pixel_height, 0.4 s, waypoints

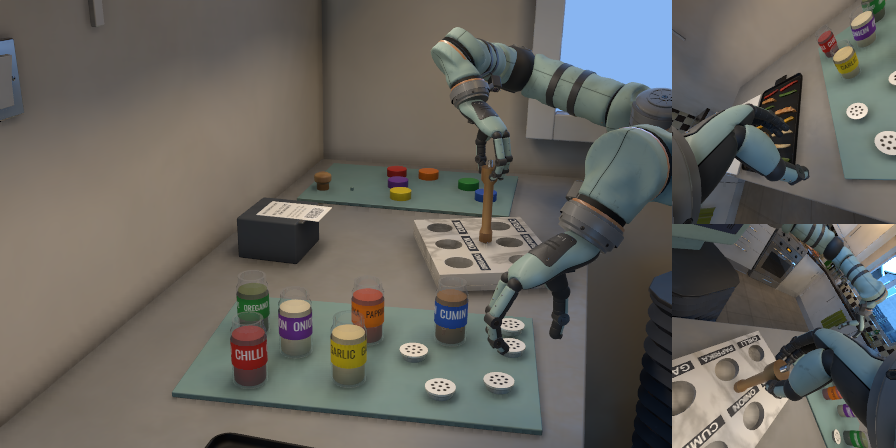R 251 368 1250, 0 100 -1, 38 0 -92, 28, tips 12 19 104, 20 60 105, 5 59 105. L 197 393 728, 0 100 0, 93 0 36, 55, tips 12 -5 104, 20 -73 106, 5 -73 105. Base. Camera 530, 0 35 94, 100 1 0

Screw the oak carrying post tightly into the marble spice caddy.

R488169162501536499492t501502500i500496500m500494500 L527334138500500499499t500500501i500501500m500500500 B500500500
